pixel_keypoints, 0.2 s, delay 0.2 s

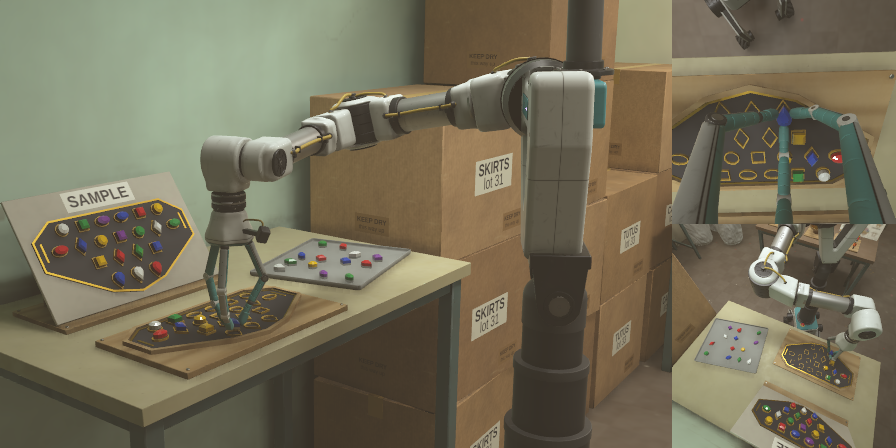R -185 172 1559, 0 97 23, -93 8 -35, 17, tips 0 -15 199, 14 8 199, -13 7 199. Base. Camera 569, 0 -97 -23

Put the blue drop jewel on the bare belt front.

R394552501402647500390650503t500505499i492496497m507496497 B500500500
